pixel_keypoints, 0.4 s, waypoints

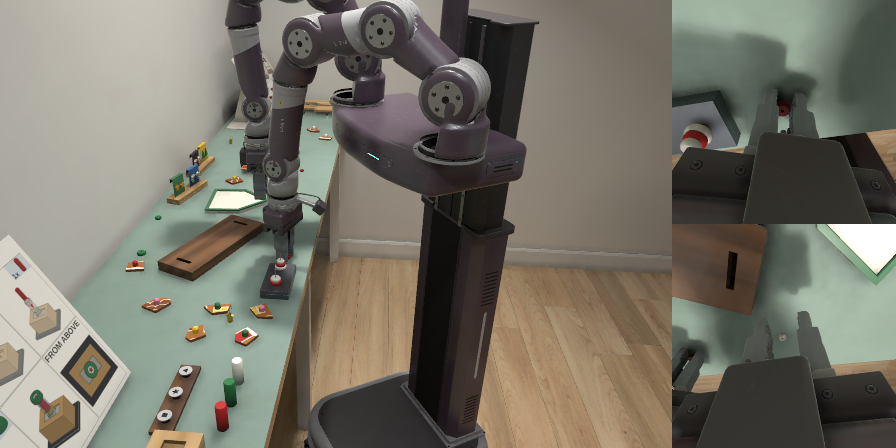R -192 -82 1438, -1 89 46, 2 -46 89, 28. L -120 68 1313, -1 89 46, 44 -41 80, 15. Base. Camera 678, 1 -89 -46

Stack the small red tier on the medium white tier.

R422384499423457499426445499 L445451460449521457444526466 B500500500
